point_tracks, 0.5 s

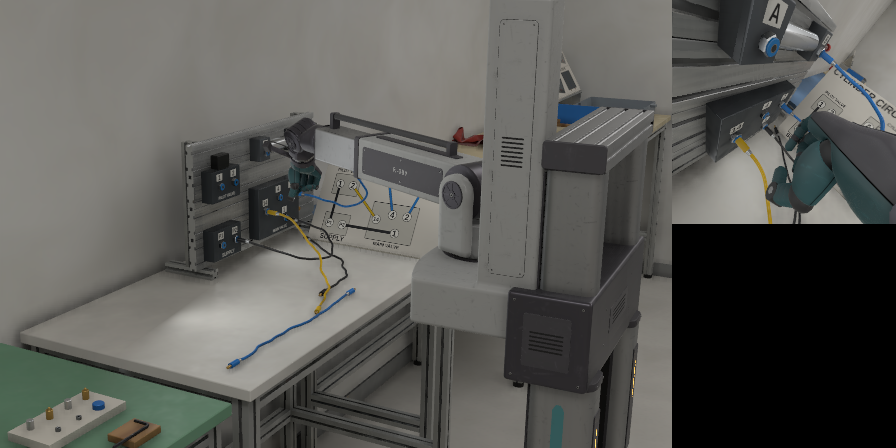R -109 -65 2613, -18 93 31, 22 -27 94, 10, tips 17 27 104, 17 69 106, 6 36 87, -9 31 79, -18 32 70. Base. Camera 809, 0 -96 -27
0: (301.2, 154.6, 2.576)
1: (292.0, 199.7, 2.599)
2: (294.9, 196.8, 2.627)
3: (0.017, 0.027, 0.104)
4: (0.017, 0.069, 0.106)
5: (0.006, 0.036, 0.087)
6: (-0.009, 0.031, 0.079)
7: (-0.018, 0.032, 0.070)
base: (0.000, 0.000, 0.000)

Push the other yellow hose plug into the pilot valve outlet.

0: (301.2, 154.6, 2.577)
1: (291.9, 199.7, 2.599)
2: (294.9, 196.9, 2.628)
3: (0.018, 0.027, 0.104)
4: (0.017, 0.069, 0.105)
5: (0.006, 0.036, 0.086)
6: (-0.009, 0.031, 0.078)
7: (-0.018, 0.032, 0.071)
base: (-0.001, 0.070, -0.002)
